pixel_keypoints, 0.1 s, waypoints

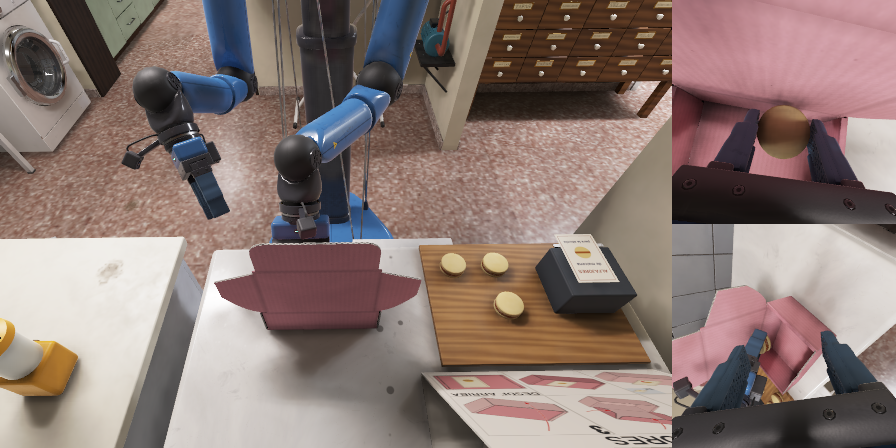R -218 -25 642, 39 91 17, -45 2 89, 75. L -57 108 635, 2 96 28, -100 3 -1, 51. Base. Camera 673, -1 -63 -77

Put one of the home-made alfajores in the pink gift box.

R350385500384476499377480500 L459496509445592508480591508 B500500500
